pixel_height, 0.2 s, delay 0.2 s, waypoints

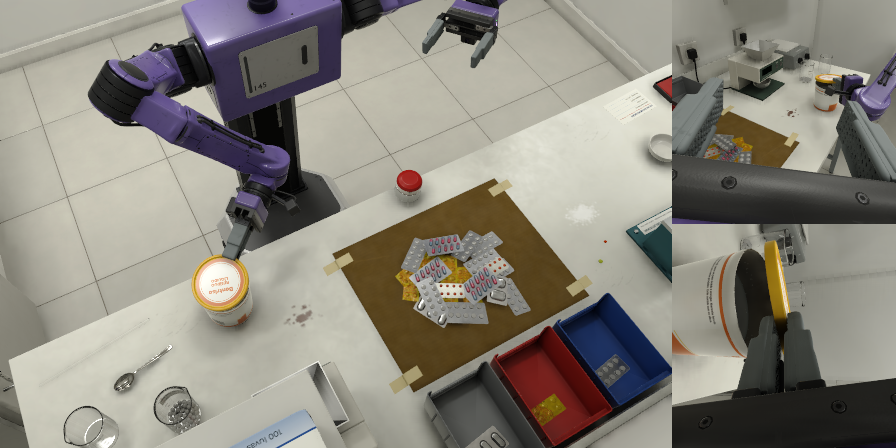R -211 1040 539, -34 21 -92, -7 -98 -20, 9. L 230 807 872, -52 7 -85, -84 14 53, 94. Camera 1181, 0 86 51, 100 0 0

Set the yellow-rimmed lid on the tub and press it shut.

R233255129500499500498 L450051374
